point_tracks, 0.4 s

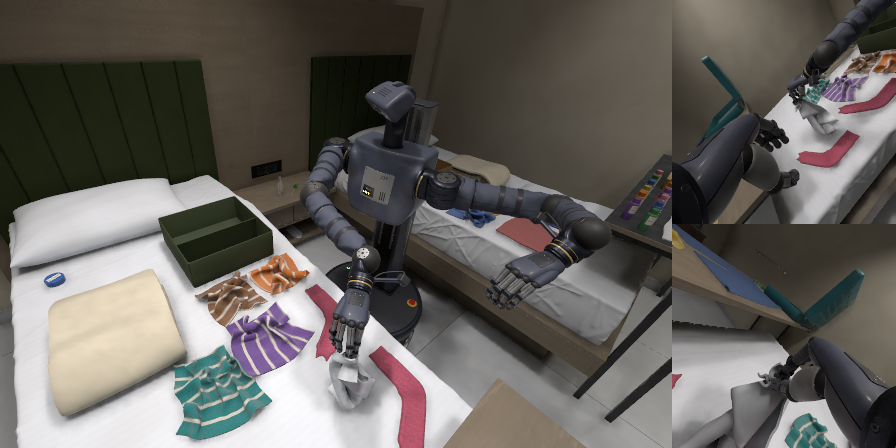R 36 292 721, -18 98 11, -19 7 -98, 0, tips 17 38 126, 22 52 126, 8 52 127, -13 47 122, -28 49 109. L 383 166 728, -31 83 46, 89 8 46, 43, tips 15 -18 124, 21 -75 126, 4 -76 125, -13 -76 122, -27 -78 110. Base. Camera 1437, 7 -83 -56
0: (360.7, 300.7, 0.709)
1: (351.5, 348.6, 0.731)
2: (350.2, 352.7, 0.712)
3: (0.017, 0.038, 0.126)
4: (0.022, 0.052, 0.126)
5: (0.008, 0.052, 0.127)
6: (-0.013, 0.047, 0.122)
7: (-0.028, 0.049, 0.109)
10: (532.2, 253.9, 0.672)
11: (509.5, 294.4, 0.742)
12: (491.9, 295.0, 0.713)
13: (0.015, -0.018, 0.124)
14: (0.021, -0.075, 0.126)
15: (0.004, -0.076, 0.125)
16: (-0.013, -0.076, 0.122)
17: (-0.027, -0.078, 0.110)
base: (0.000, 0.000, 0.000)

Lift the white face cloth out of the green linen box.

0: (352.0, 306.7, 0.729)
1: (342.9, 353.8, 0.748)
2: (341.5, 357.7, 0.729)
3: (0.021, 0.082, 0.100)
4: (0.019, 0.027, 0.113)
5: (0.005, 0.038, 0.119)
6: (-0.013, 0.048, 0.122)
10: (532.2, 253.9, 0.672)
11: (509.5, 294.3, 0.742)
12: (492.0, 295.0, 0.713)
17: (-0.028, -0.077, 0.109)
